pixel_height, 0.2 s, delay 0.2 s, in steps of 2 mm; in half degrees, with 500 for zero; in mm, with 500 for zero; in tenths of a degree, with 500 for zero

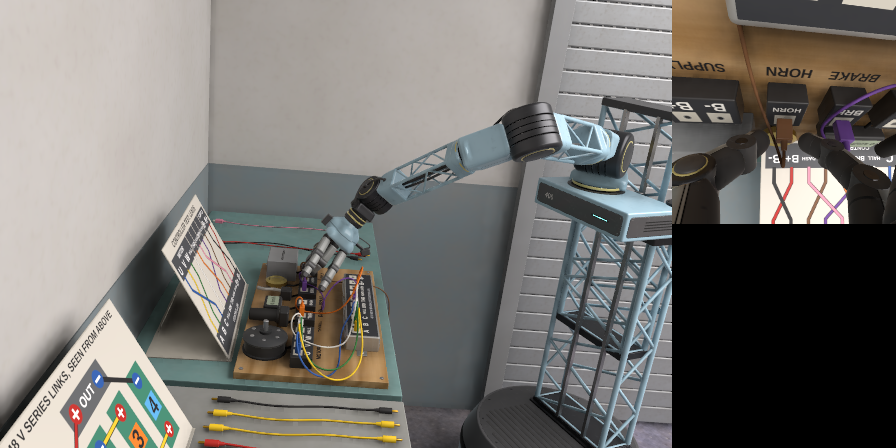R -16 710 1682, -61 79 -9, 7 -6 -100, 29, tips 0 -27 176, 30 123 159, 0 25 178, -30 124 157. Base. Camera 1612, 3 32 95, 100 -8 0

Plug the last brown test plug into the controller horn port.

R323248479500500500499t500500500i500502498m500499500r500501499 B500500500
